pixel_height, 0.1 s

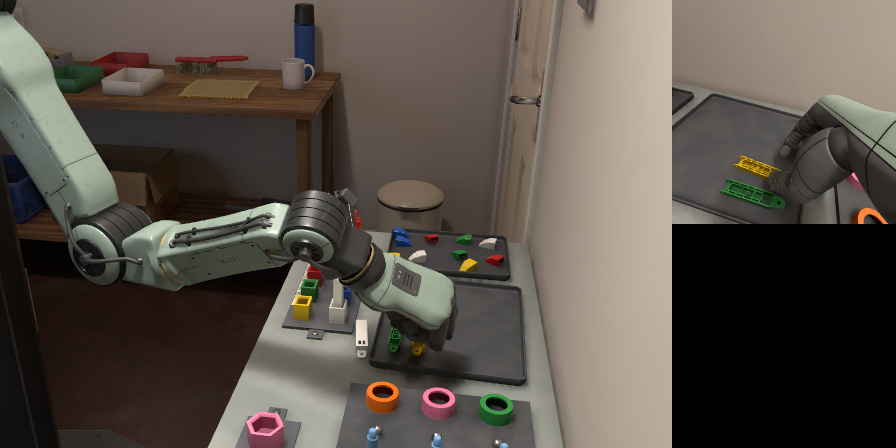R 125 566 863, 12 90 43, 96 0 -27, 11, tips 19 35 148, 21 77 150, 8 52 89, -13 49 79. Base. Camera 617, 0 42 91, 100 -1 0

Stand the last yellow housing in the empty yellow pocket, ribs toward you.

R420327049500500500501t500500500i500499500m500500500r500500500 B500500500
